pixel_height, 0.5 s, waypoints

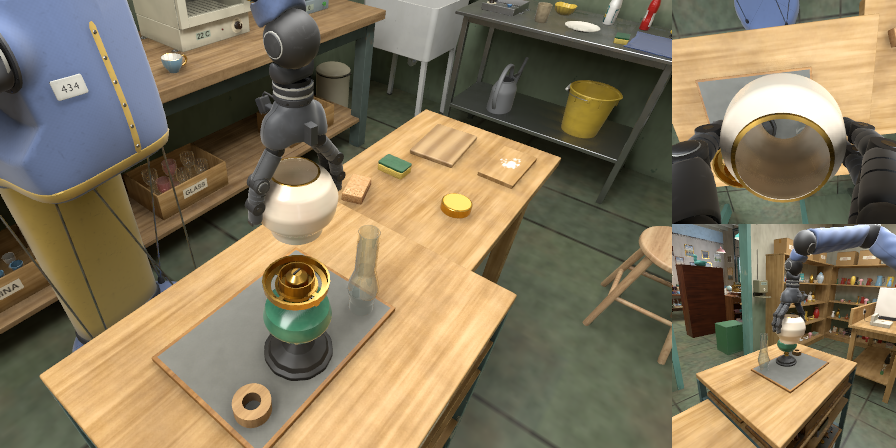R -52 472 630, 0 100 1, 75 -1 66, 141, tips 0 -84 178, 15 80 178, -15 80 179. Camera 746, 2 65 76, 100 -4 0

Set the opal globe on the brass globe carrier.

R294212316500500500485t500516504i500488502m500488502
